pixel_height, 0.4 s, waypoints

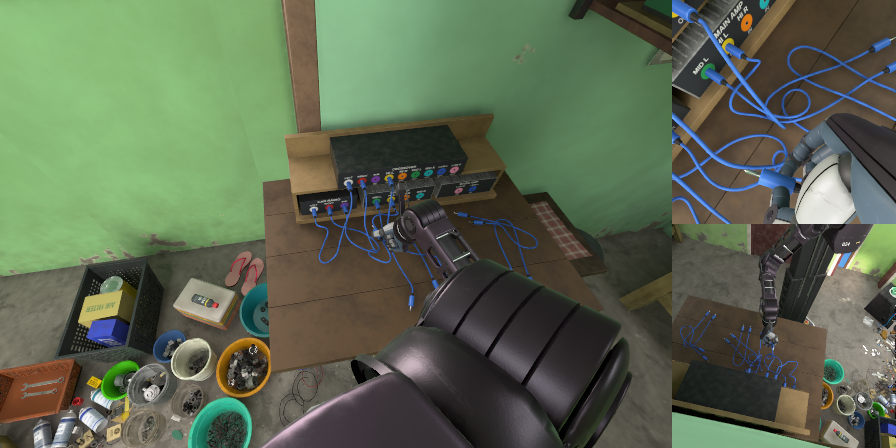R 100 630 420, -74 64 21, 67 69 29, 1, tips 14 28 90, 16 47 91, 5 37 53, -9 35 47, -18 35 43. Base. Head -41 54. Camera 744, 0 81 59, 100 0 0

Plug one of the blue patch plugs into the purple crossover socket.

R378203136491531526499t502513494i502489493m500500500r500500500l500500500 B500500500 E500500
